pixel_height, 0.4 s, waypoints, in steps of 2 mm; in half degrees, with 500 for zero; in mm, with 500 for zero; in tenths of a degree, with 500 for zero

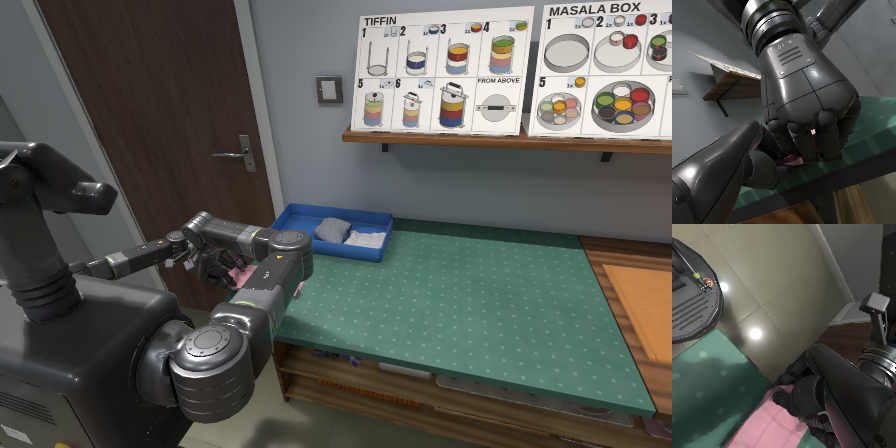R -370 715 784, 55 83 10, -83 53 16, 0, tips 15 35 125, 22 48 125, 4 48 126, -13 47 121, -28 49 109. L -349 713 859, 68 72 -17, -72 69 6, 0, tips 16 -38 125, 25 -51 126, 4 -51 125, -12 -47 121, -28 -85 109. Base. Camera 1509, -4 55 83, 100 7 0

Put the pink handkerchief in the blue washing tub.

R227268429505499532500t501516495i498494498m501495497r500500500l500500500 L240252429501495514500t502474489i494515493m501505497r500499501l500502500 B500500500
